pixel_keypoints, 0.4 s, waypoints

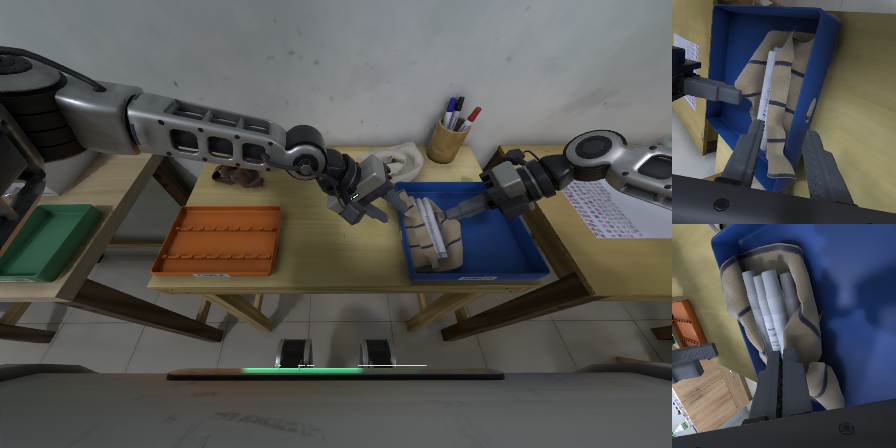R 245 -20 466, -69 40 60, 72 39 58, 2. L 109 -25 440, 74 37 56, -67 41 62, 36. Base. Head 0 56. Camera 441, 0 -56 -83

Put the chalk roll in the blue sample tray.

R684442500613480496619489504 L494418623532465586550444585 B500500500 E499499
